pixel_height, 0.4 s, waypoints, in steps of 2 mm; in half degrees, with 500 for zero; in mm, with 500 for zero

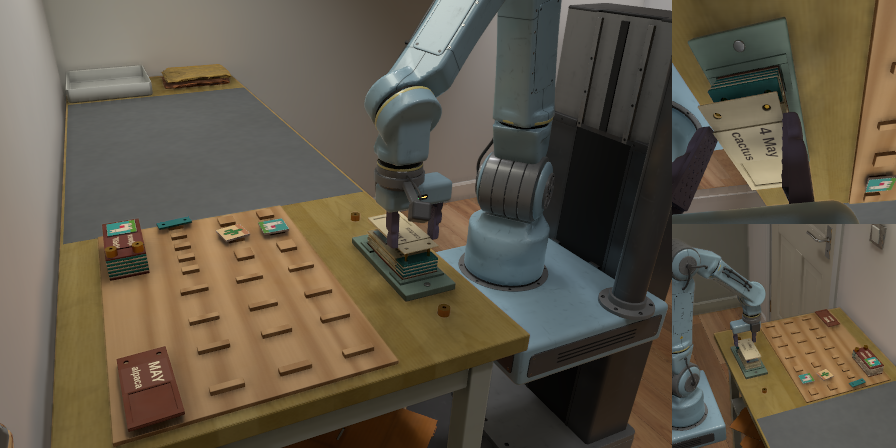R 85 396 733, 0 100 -1, -92 -1 -40, 57. Camera 1247, 0 45 89, 100 1 0

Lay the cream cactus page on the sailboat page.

R395241423500500500496
